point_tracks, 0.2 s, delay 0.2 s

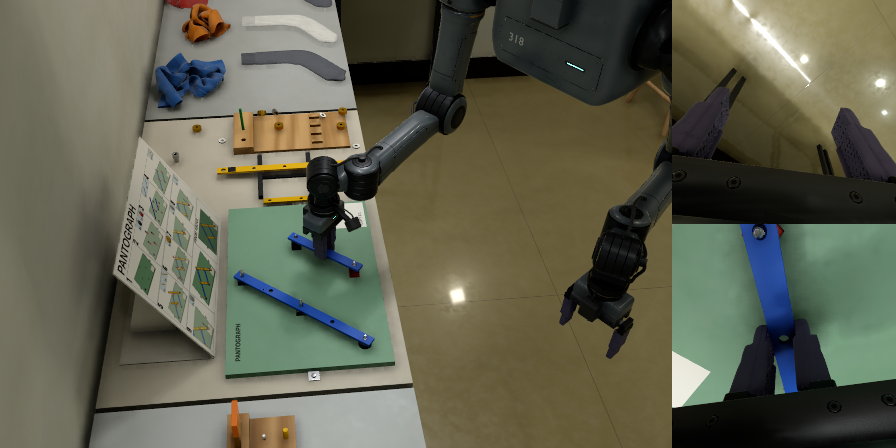R -26 57 1674, 0 74 67, -55 56 -62, 21. L 477 206 1391, 0 74 67, 65 51 -56, 94. Base. Camera 1220, 0 -74 -67
0: (322.9, 208.4, 1.593)
1: (328.6, 243.0, 1.687)
2: (318.3, 253.6, 1.661)
10: (603.9, 289.0, 1.310)
11: (614.7, 350.6, 1.359)
12: (563.6, 314.6, 1.423)
base: (0.000, 0.000, 0.000)

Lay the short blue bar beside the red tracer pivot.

0: (323.1, 212.8, 1.602)
1: (326.1, 249.7, 1.689)
2: (321.1, 254.9, 1.677)
10: (604.0, 289.0, 1.310)
11: (614.8, 350.6, 1.359)
12: (563.6, 314.7, 1.423)
